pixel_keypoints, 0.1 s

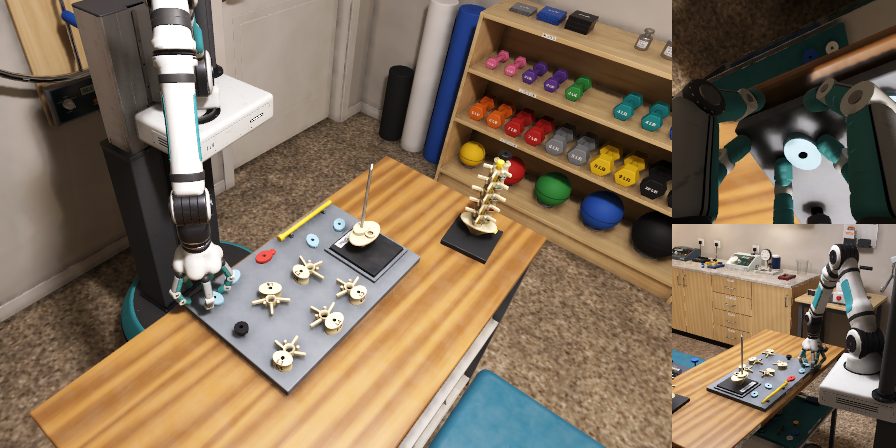R -300 149 1103, -10 73 68, 89 37 -27, 62, tips 0 -39 147, 37 -12 147, 24 31 147, -24 31 147, -38 -12 147. Base. Camera 921, 8 -73 -68

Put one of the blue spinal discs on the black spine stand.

R362542500354587499380607501t500504498i494501497m495494497r505494497l506502497 B500500500
